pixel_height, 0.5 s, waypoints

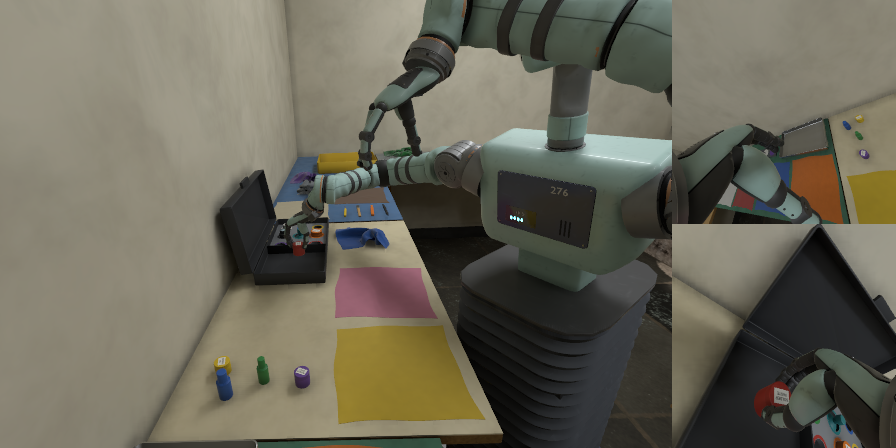R -135 450 954, 0 100 -1, -91 0 42, 29, tips 13 17 104, 18 59 105, 3 60 105. L 74 99 492, 0 100 0, 83 0 56, 81, tips 13 10 103, 18 -89 104, 3 -90 105. Base. Camera 548, -2 38 93, 100 4 0

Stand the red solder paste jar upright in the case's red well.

R311225092500546499486t501513497i500492498m500493498 L391154448500500500500 B500500500
